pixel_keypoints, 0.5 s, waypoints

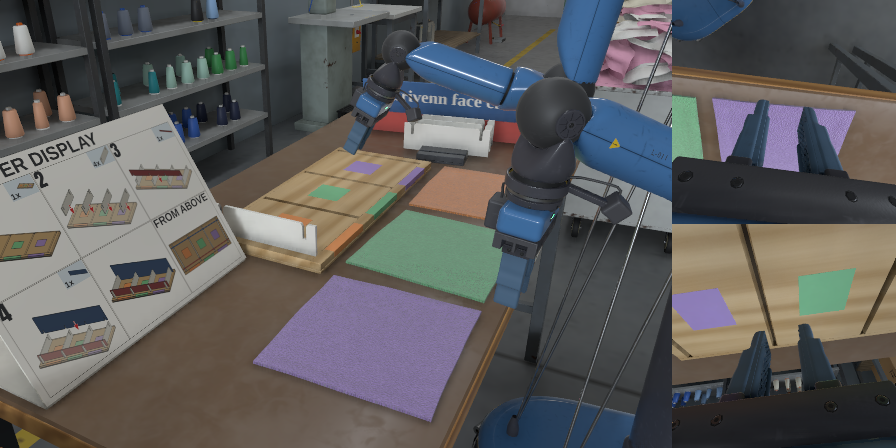R 40 -171 1289, -39 75 54, -40 39 -83, 30. L 217 79 741, -6 88 47, -52 38 -77, 30. Base. Camera 527, -1 -90 -44

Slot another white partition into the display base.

R591280609571343602565351605 L694464500 B500500500
